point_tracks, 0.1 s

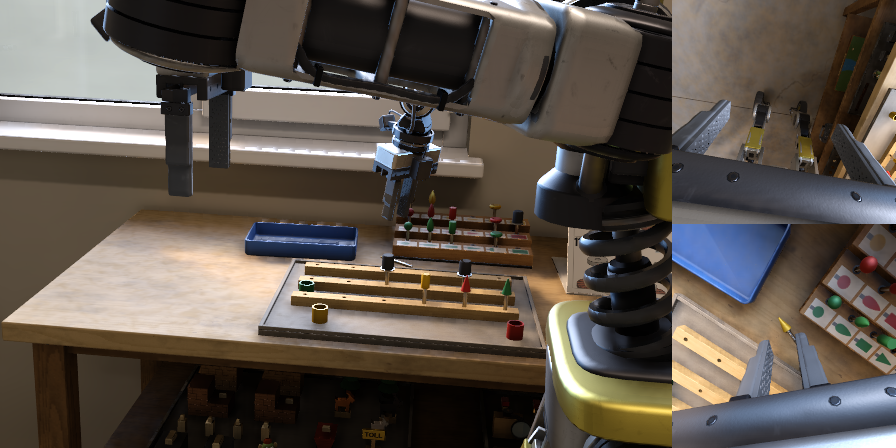R 104 -23 1521, -17 90 41, 75 -15 64, 26. L -128 -53 831, -4 96 28, 16 -27 95, 110. Base. Camera 502, 4 -96 -28
0: (409.1, 145.6, 1.473)
1: (385.4, 211.7, 1.507)
2: (404.1, 208.1, 1.536)
10: (199.9, 38.8, 0.798)
11: (220.0, 153.7, 0.893)
12: (177.9, 182.8, 0.770)
base: (0.000, 0.000, 0.000)

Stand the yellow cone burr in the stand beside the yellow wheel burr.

0: (408.1, 160.7, 1.483)
1: (384.6, 226.4, 1.515)
2: (401.4, 221.8, 1.547)
10: (199.8, 38.9, 0.798)
11: (220.0, 153.8, 0.893)
12: (177.8, 182.8, 0.770)
